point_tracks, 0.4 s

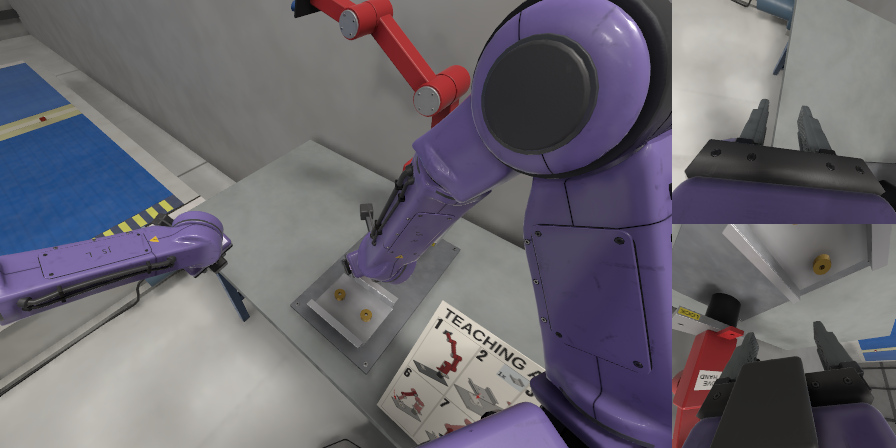R 64 77 676, -8 12 99, -93 36 -12, 80. L -285 80 675, -28 26 92, 65 -65 38, 42. Base. Head -18 48. Camera 747, 0 -67 -74
0: (373.8, 256.3, 0.557)
1: (382.9, 248.8, 0.681)
2: (342.6, 265.2, 0.670)
10: (202.7, 248.5, 0.564)
11: (220.5, 248.6, 0.687)
12: (198.4, 267.7, 0.663)
base: (0.000, 0.000, 0.000)
head: (-0.315, 0.837)

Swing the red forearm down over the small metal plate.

0: (364.9, 236.7, 0.566)
1: (381.2, 210.9, 0.675)
2: (338.3, 220.9, 0.683)
10: (198.2, 244.3, 0.566)
11: (216.7, 245.0, 0.689)
12: (194.6, 263.9, 0.665)
head: (-0.312, 0.837)
